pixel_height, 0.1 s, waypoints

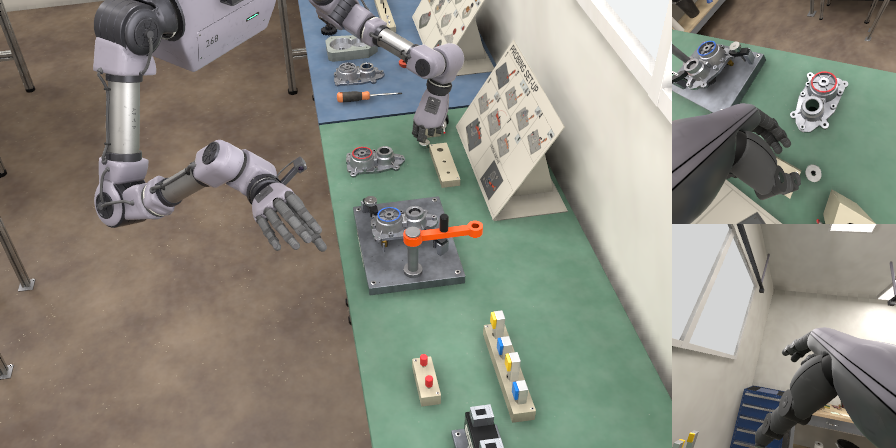R -94 868 951, 60 44 -67, -7 -80 -59, 96, tips 15 -12 123, 26 105 124, 5 106 125, -16 106 122, -40 102 103. L 157 1233 1777, 6 88 48, 46 -45 76, 37, tips 15 -21 124, 23 -73 126, 5 -73 125, -11 -40 66, -27 -38 59. Base. Camera 1333, -5 66 75, 100 7 0

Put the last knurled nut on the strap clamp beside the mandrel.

R314238465501500501500 L425126088488527512501t500500500i500500500r500500500l500500500 B500500500
